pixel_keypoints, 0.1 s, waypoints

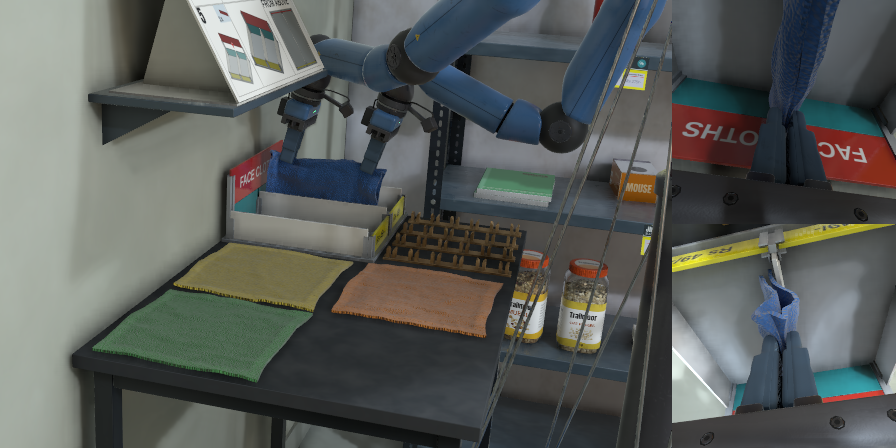R 67 -119 1853, -34 87 35, -27 27 -93, 7. L -99 -143 1892, -29 89 34, -26 27 -93, 7. Base. Camera 1395, 6 -95 -30

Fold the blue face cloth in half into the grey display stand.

R547335495529415493527418496 L465320494447402497450399494 B500501500
